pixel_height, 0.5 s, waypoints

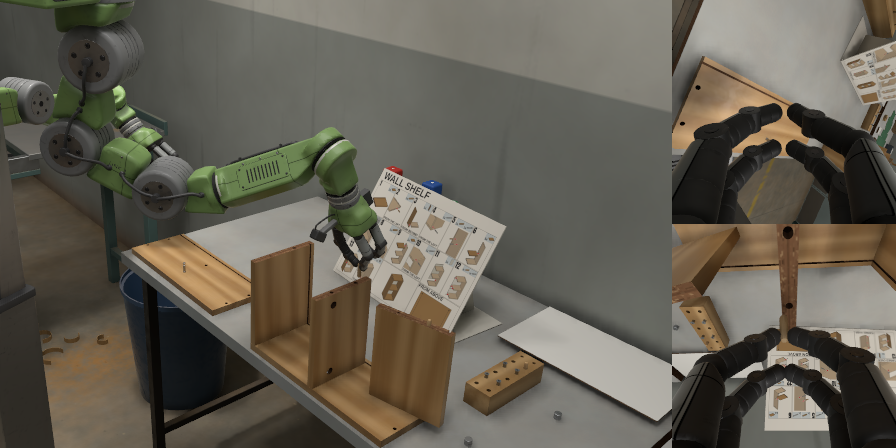R 89 638 1271, 32 91 28, -66 0 76, 4, tips 18 -9 147, 18 11 147, -18 7 146, -18 -6 146. L -401 708 1821, 64 74 -20, 71 -67 -23, 3, tips 19 10 147, 18 -10 147, -18 -9 146, -18 10 147. Base. Camera 909, 2 41 91, 100 -5 0

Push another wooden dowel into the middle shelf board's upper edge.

R362257266500498500496t500504499i500494498m500497499r500503499 L170177202500500500501i500501500m500501500r500499500 B500500500
